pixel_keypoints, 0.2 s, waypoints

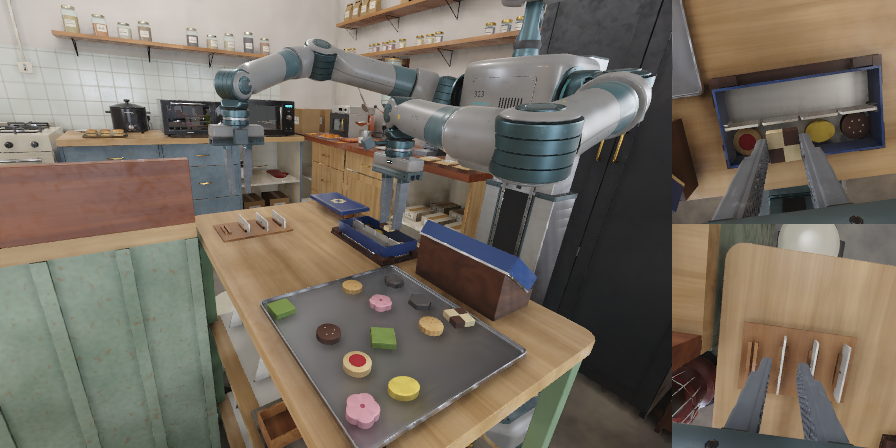R -259 -94 879, -5 93 35, 85 -15 50, 30. L 138 -6 826, -5 93 35, -52 -33 79, 37. Base. Camera 345, 5 -93 -35

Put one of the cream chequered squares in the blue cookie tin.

R401379500394448500413445500 L557442512546506507558515515 B500500500
